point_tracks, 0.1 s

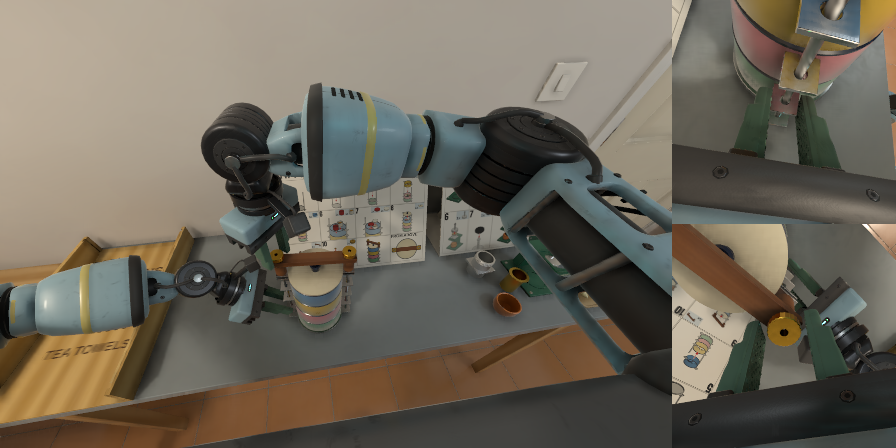R -109 54 405, -1 71 70, -51 60 -62, 34. L -118 194 542, 76 41 50, 9 70 -71, 22. Base. Head -7 45. Camera 570, 0 -71 -71
0: (259.7, 201.5, 0.320)
1: (284.5, 243.3, 0.422)
2: (264.4, 263.8, 0.388)
10: (237.7, 290.1, 0.482)
11: (285.7, 311.4, 0.528)
12: (286.8, 295.0, 0.557)
base: (0.000, 0.000, 0.000)
head: (-0.128, 0.784)

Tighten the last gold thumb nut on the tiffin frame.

0: (259.7, 201.5, 0.320)
1: (278.5, 249.4, 0.411)
2: (271.0, 257.0, 0.399)
10: (237.6, 290.3, 0.482)
11: (285.9, 306.9, 0.536)
12: (286.4, 299.1, 0.550)
